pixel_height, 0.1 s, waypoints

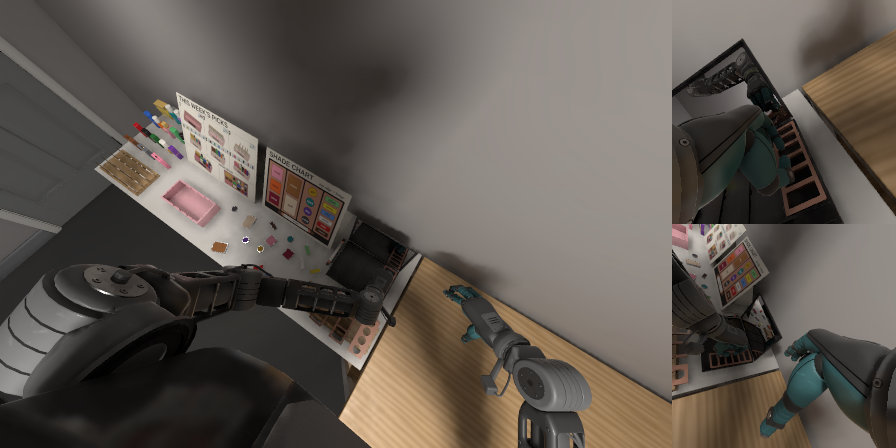R 317 633 -10, -1 100 1, -18 -1 98, 96, tips 15 -12 123, 21 106 124, 4 106 125, -13 107 122. L 173 871 93, 8 100 1, -51 5 -86, 3, tips 17 -34 107, 18 -60 108, 7 -44 74, -10 -40 66. Base. Head 35 69. Camera 897, 0 93 36, 100 0 0

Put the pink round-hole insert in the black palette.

R456314264500501500500t500500500i500500500r500500500 L377294036500500500501t500501500i500500500m500500500r500500500 B500500500
